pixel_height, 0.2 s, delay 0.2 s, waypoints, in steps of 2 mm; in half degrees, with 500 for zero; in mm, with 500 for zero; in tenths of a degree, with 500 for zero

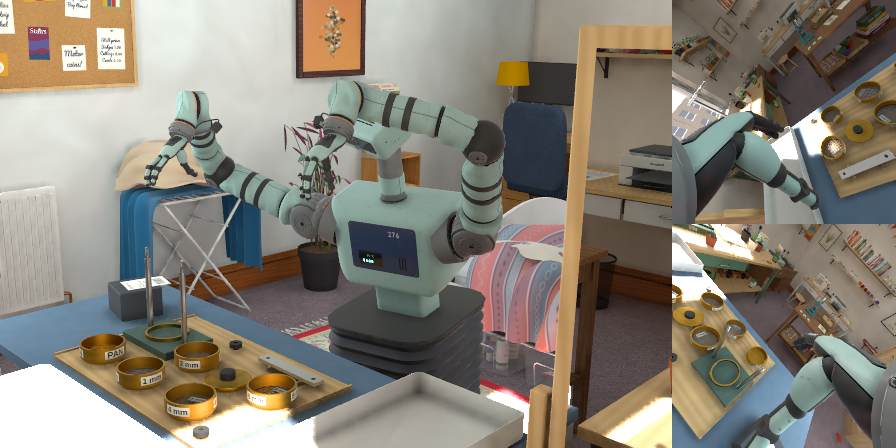R -387 370 1917, 7 100 -5, -58 0 -81, 81, tips 12 -31 89, 18 110 90, 3 110 91. L -34 323 1611, 0 100 0, 53 0 85, 81, tips 13 10 103, 18 -89 104, 3 -90 105. Base. Camera 1557, 0 24 97, 100 -1 0

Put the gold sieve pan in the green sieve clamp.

R156187588497504495500t500500500i500500500m500500500 L317189617500500500500 B500500500
